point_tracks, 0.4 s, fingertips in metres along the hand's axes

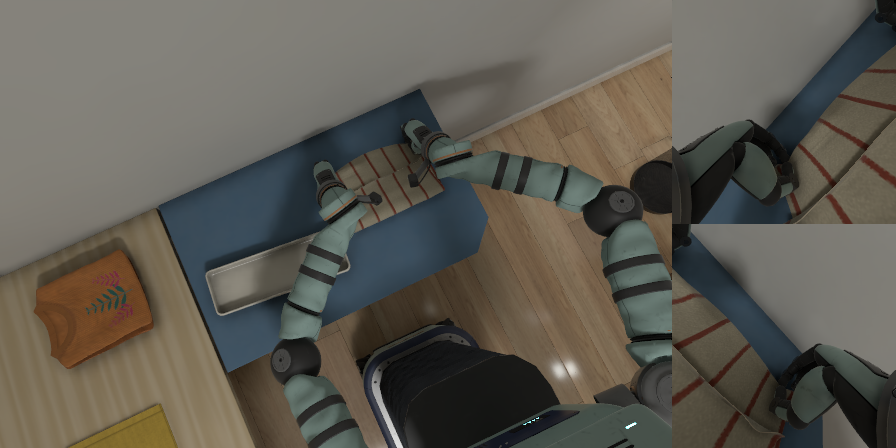R 168 -188 1096, -4 10 99, -42 -90 8, 0, tips 14 31 90, 17 42 92, 5 37 63. L -23 -99 1081, -4 10 99, 42 90 -7, 0, tips 15 -31 90, 17 -43 92, 5 -36 62. Base. Camera 1845, 0 -17 -99
0: (418.9, 125.5, 0.977)
1: (409.8, 145.2, 1.095)
2: (406.1, 137.4, 1.097)
3 thumb: (0.014, 0.031, 0.090)
4 index: (0.017, 0.042, 0.092)
5 middle: (0.005, 0.037, 0.063)
10: (325.9, 168.0, 0.961)
11: (326.8, 183.2, 1.080)
12: (323.0, 175.3, 1.081)
13 thumb: (0.015, -0.031, 0.090)
14 index: (0.017, -0.043, 0.092)
15 middle: (0.005, -0.036, 0.062)
base: (0.000, 0.000, 0.000)

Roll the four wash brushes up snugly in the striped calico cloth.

0: (420.1, 122.9, 0.963)
1: (410.8, 143.1, 1.082)
2: (407.0, 135.3, 1.084)
3 thumb: (0.015, 0.040, 0.085)
4 index: (0.018, 0.032, 0.085)
5 middle: (0.005, 0.037, 0.060)
10: (325.4, 166.0, 0.949)
11: (326.3, 181.6, 1.067)
12: (322.5, 173.7, 1.069)
13 thumb: (0.016, -0.040, 0.086)
14 index: (0.018, -0.033, 0.086)
15 middle: (0.005, -0.036, 0.058)
